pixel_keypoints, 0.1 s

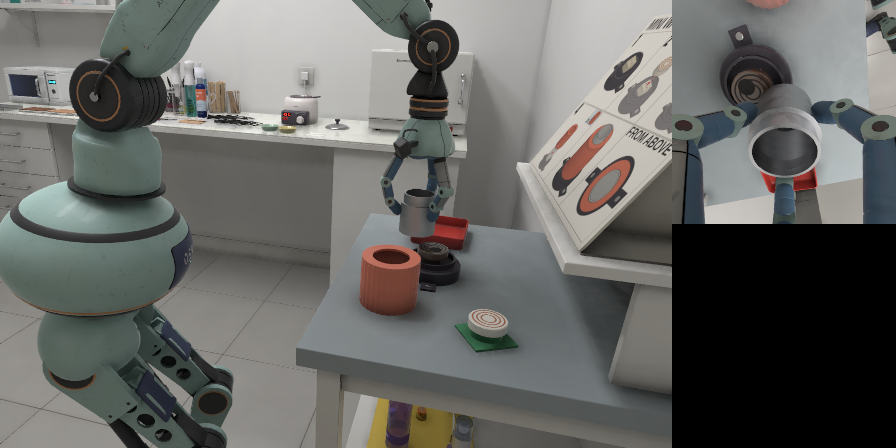R 139 -28 787, -3 93 35, -47 -32 82, 53, tips 0 -34 146, 30 18 146, -30 18 146. Base. Camera 356, 3 -93 -36

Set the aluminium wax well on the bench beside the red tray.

R565375556569483563551469544t500528488i467480482m533479482 B500500500
